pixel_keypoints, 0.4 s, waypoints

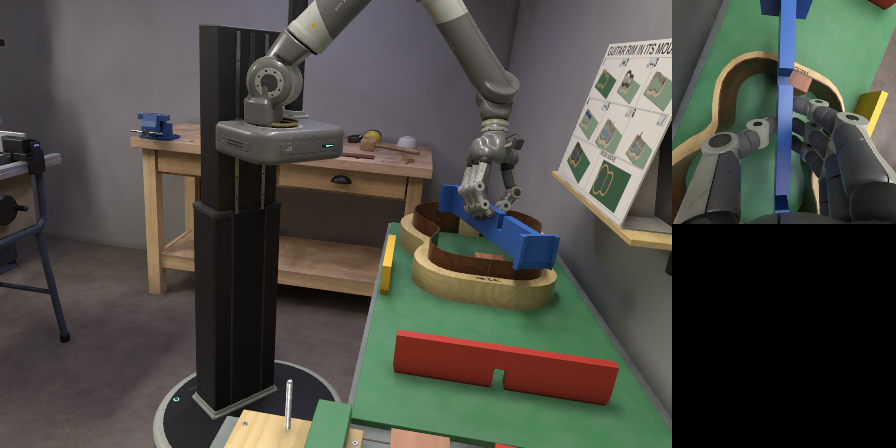R 351 -31 1158, -8 99 -8, -97 -9 -22, 12, tips 0 -19 175, 30 17 178, 0 16 178, -30 16 177. Base. Camera 1346, 7 -95 -32

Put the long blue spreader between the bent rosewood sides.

R655395596651464596642462604t500525488i500485494m500486495r500487495 B500500500
